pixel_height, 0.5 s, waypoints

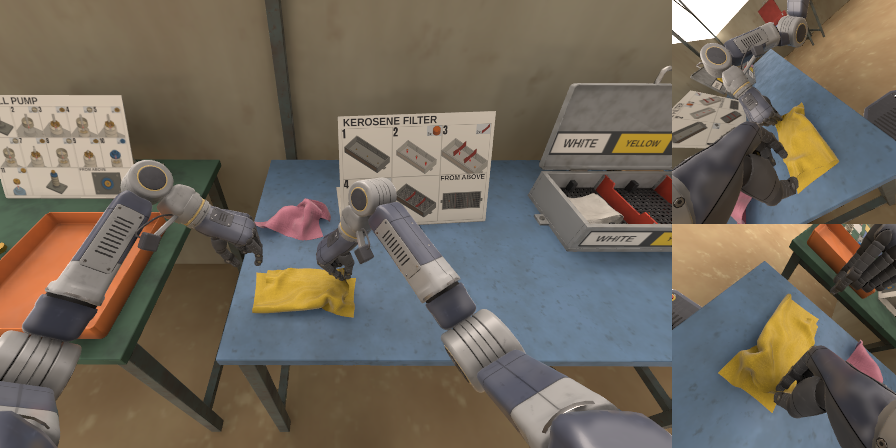R 16 586 410, 28 96 -1, -96 28 3, 0, tips 14 38 125, 17 51 125, 7 45 63, -10 43 56, -22 42 51. L -192 511 394, 8 100 0, -100 8 0, 17, tips 15 -24 124, 15 -70 125, 6 -43 75, -10 -40 66, -21 -39 60. Base. Head 0 45. Camera 616, 0 71 70, 100 0 0

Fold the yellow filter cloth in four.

R343277024500500505501t504526489i505474487m500499500r500500500l500500500 L245260105500500500499t500500500i499500500m499500500r500500500l501500499 B500500500
